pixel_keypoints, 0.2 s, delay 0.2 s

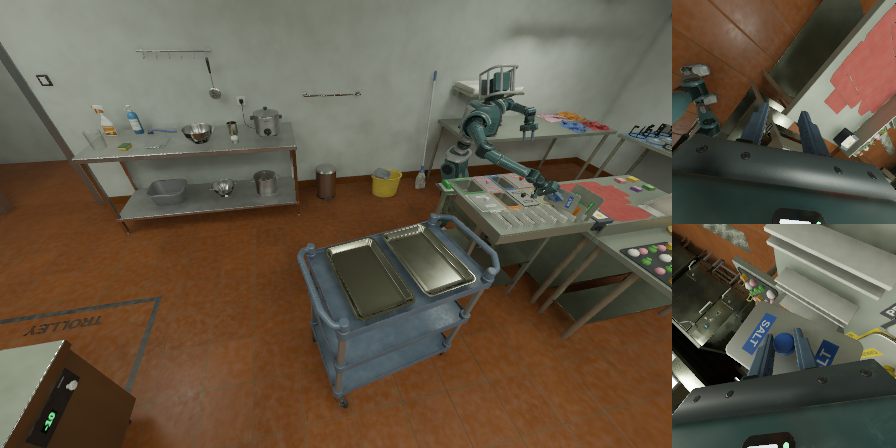R 1288 -142 1539, 78 62 11, -24 14 96, 27. L 1528 -670 2113, 21 90 38, 61 18 -77, 42. Base. Camera 1882, 3 -76 -64

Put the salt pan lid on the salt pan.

R696437513715449524711451504 L691350500 B500500500
